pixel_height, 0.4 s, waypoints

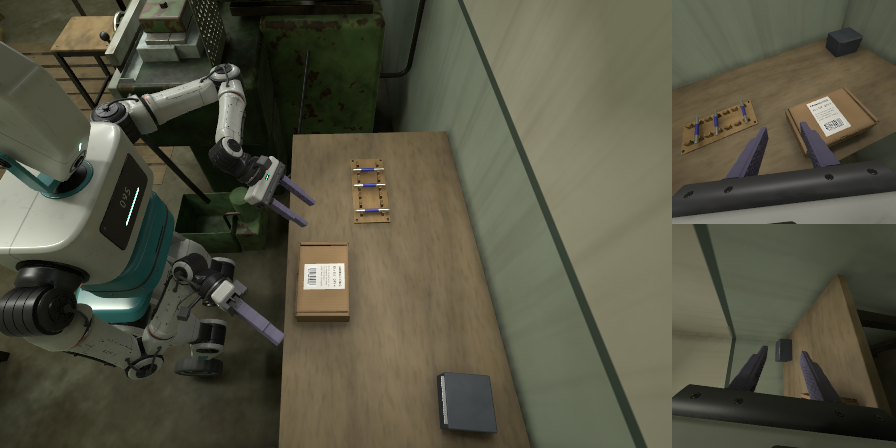R -134 799 169, 80 24 -55, -20 97 14, 60. L -83 790 502, 68 71 -18, -26 0 -97, 60. Base. Camera 965, 0 86 51, 100 0 0

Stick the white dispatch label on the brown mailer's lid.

done
